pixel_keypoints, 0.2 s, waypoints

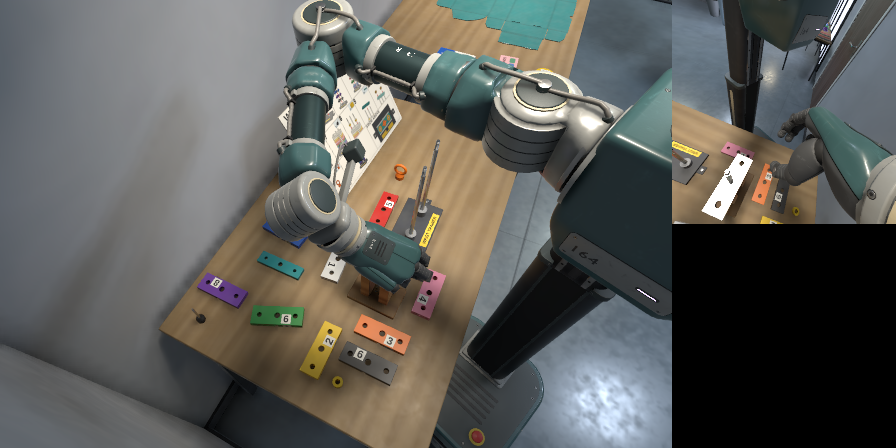R 99 61 626, 21 30 93, 88 35 -31, 39, tips 15 20 124, 24 74 125, 6 75 125, -10 40 66, -21 39 59. Base. Camera 868, -4 -57 -82

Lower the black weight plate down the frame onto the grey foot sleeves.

R554530504542546504579569502t500498500i500503500m500502500r500500500l500500500 B500500500
